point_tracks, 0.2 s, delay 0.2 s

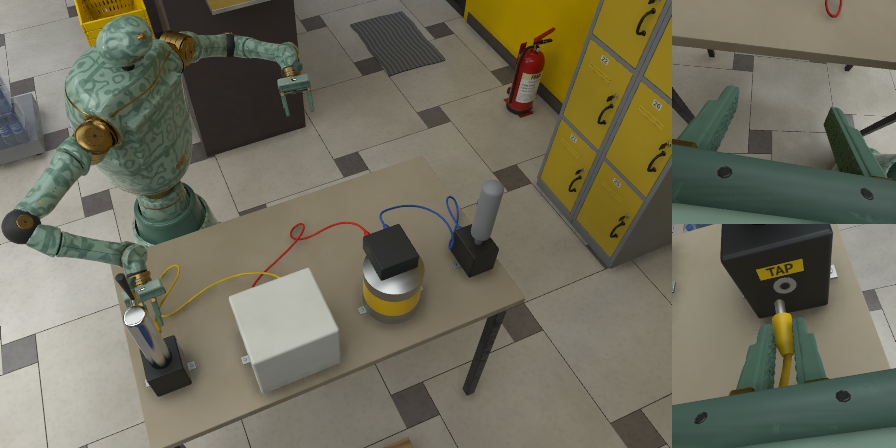R -516 287 1678, 35 94 -1, -91 34 -22, 17. L -129 -404 2087, 22 97 -4, -97 21 -12, 78. Base. Camera 1564, -3 -61 -79
0: (140.3, 283.9, 1.679)
1: (161.1, 320.8, 1.682)
2: (148.6, 325.6, 1.674)
10: (291.5, 77.3, 2.092)
11: (285.4, 112.4, 2.081)
12: (312.2, 107.1, 2.093)
base: (0.000, 0.000, 0.000)

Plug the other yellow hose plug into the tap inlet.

0: (139.1, 284.9, 1.678)
1: (156.8, 323.0, 1.678)
2: (149.8, 325.7, 1.674)
